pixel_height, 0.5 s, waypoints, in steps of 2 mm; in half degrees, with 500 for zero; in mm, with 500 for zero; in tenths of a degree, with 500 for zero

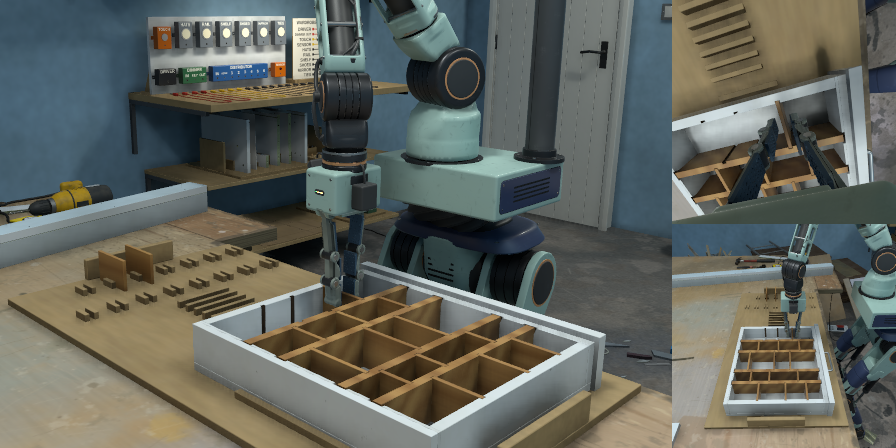R 12 403 1114, -1 100 0, 71 0 71, 24. Base. Camera 1268, 0 26 96, 100 -1 0

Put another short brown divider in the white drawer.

R295252452500500500500 B500500500
